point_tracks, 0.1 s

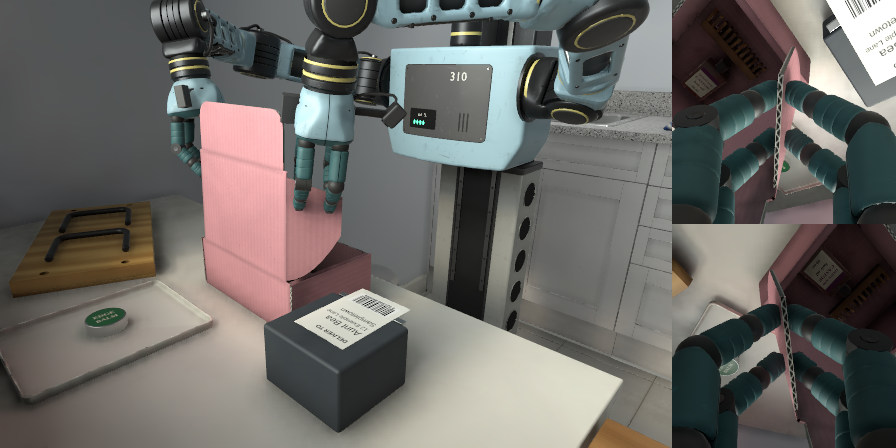R -204 -92 736, 13 97 21, 98 -10 -16, 0, tips 19 -8 131, 19 6 131, -19 9 131, -19 -5 131. L -26 -31 564, -13 88 45, 9 47 -88, 0, tips 19 7 131, 19 -8 131, -19 -8 131, -19 7 130. Base. Camera 348, 0 -94 -33
0: (192.8, 88.3, 0.711)
1: (201.8, 166.3, 0.737)
2: (213.5, 164.7, 0.734)
3: (0.019, -0.008, 0.131)
4: (0.019, 0.006, 0.131)
5: (-0.019, 0.009, 0.131)
6: (-0.019, -0.005, 0.131)
10: (325.6, 99.6, 0.509)
11: (314.2, 201.2, 0.555)
12: (313.4, 194.4, 0.572)
13: (0.019, 0.007, 0.131)
14: (0.019, -0.008, 0.131)
15: (-0.019, -0.008, 0.131)
16: (-0.019, 0.007, 0.130)
base: (0.000, 0.000, 0.000)

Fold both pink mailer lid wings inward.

0: (205.4, 90.5, 0.724)
1: (212.3, 167.3, 0.740)
2: (221.7, 165.6, 0.731)
3: (0.019, 0.001, 0.127)
4: (0.019, -0.006, 0.125)
5: (-0.019, -0.003, 0.125)
6: (-0.019, 0.006, 0.125)
10: (336.3, 102.1, 0.524)
11: (316.5, 199.1, 0.571)
12: (310.6, 191.7, 0.586)
13: (0.019, -0.002, 0.127)
14: (0.019, 0.004, 0.125)
15: (-0.019, 0.006, 0.125)
16: (-0.019, -0.003, 0.125)
